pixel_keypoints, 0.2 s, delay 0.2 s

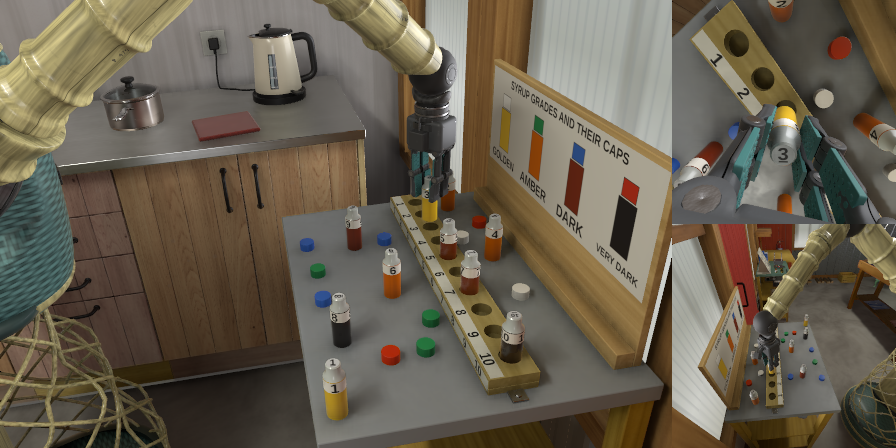R 186 -73 1168, 6 87 49, 73 30 -62, 28. Base. Camera 1497, -7 -87 -49

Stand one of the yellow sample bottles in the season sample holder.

R594362503585443501601451506 B500500500
